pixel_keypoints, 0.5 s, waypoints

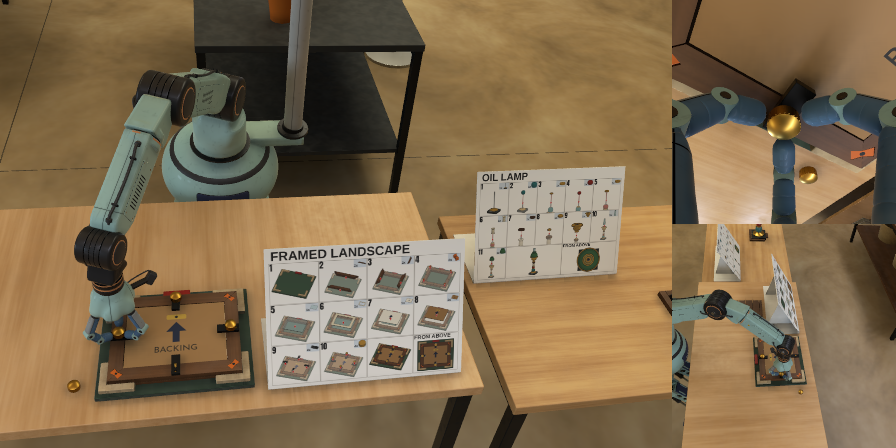R -459 232 1447, -8 74 67, 21 66 -72, 30, tips 0 -23 133, 20 11 132, -20 11 133. Base. Camera 1221, 8 -74 -67

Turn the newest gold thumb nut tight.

R276605500274658489294664511t500500500i500500500m500500499 B500500500
